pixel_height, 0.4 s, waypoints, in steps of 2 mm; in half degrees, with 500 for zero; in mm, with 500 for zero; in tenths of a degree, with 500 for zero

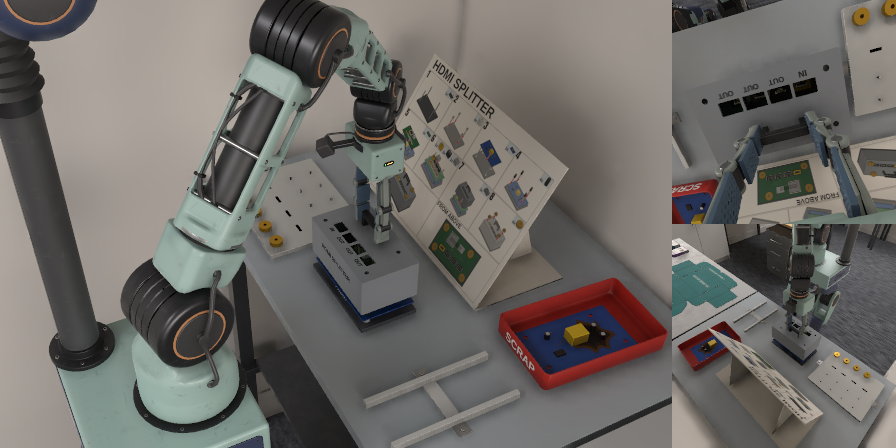R 59 970 1169, 0 100 1, -46 -1 89, 55. Base. Camera 1970, 0 64 77, 100 0 0

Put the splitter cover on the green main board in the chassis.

R370231486500500500490 B500500500
